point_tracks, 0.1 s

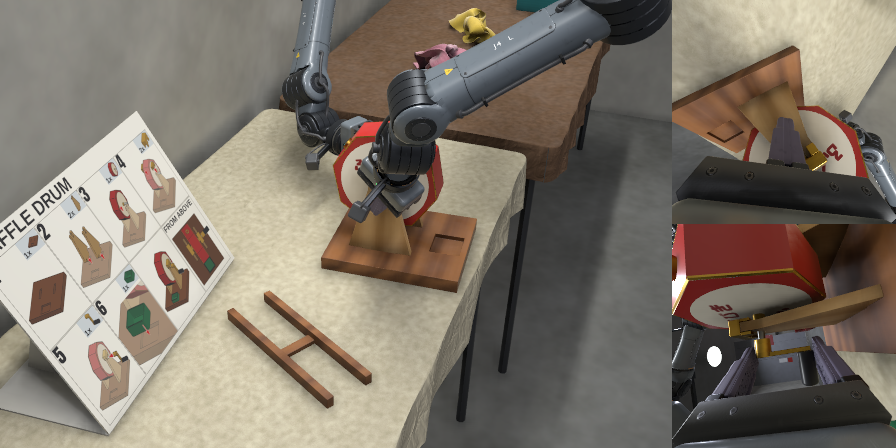R 108 -109 1444, 68 39 -62, 1 84 54, 76. L 71 -31 1308, -13 35 93, -64 -74 19, 0. Base. Camera 814, 0 -84 -54
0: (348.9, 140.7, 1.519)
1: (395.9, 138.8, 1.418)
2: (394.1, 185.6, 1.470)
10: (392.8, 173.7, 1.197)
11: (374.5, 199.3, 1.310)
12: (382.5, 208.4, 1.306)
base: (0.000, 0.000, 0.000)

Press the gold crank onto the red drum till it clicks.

0: (347.9, 141.5, 1.512)
1: (394.9, 142.1, 1.414)
2: (393.4, 184.2, 1.460)
10: (393.2, 172.3, 1.203)
11: (374.9, 197.9, 1.316)
12: (383.0, 207.0, 1.312)
